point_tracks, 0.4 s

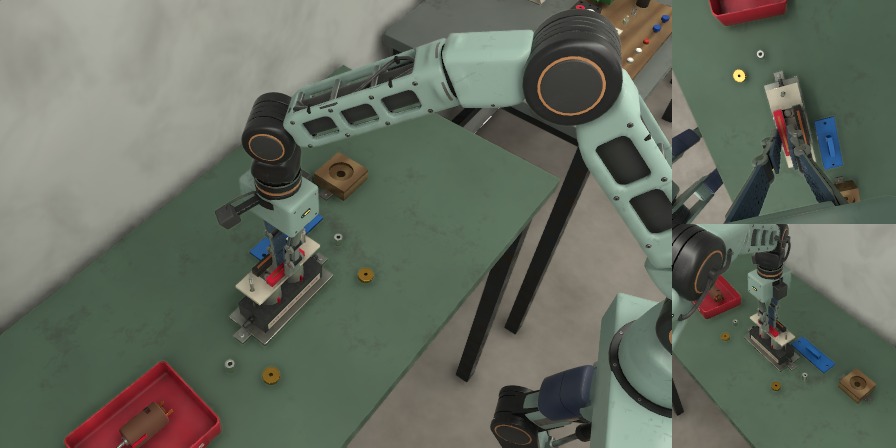R -78 56 1046, 0 62 79, -78 -50 39, 12. Base. Camera 1841, 1 -62 -79
0: (280.0, 210.0, 0.952)
1: (292.4, 264.1, 1.040)
2: (277.1, 253.5, 1.052)
base: (0.000, 0.000, 0.000)

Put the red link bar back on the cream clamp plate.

0: (280.7, 218.6, 0.967)
1: (291.8, 270.3, 1.056)
2: (279.0, 261.4, 1.066)
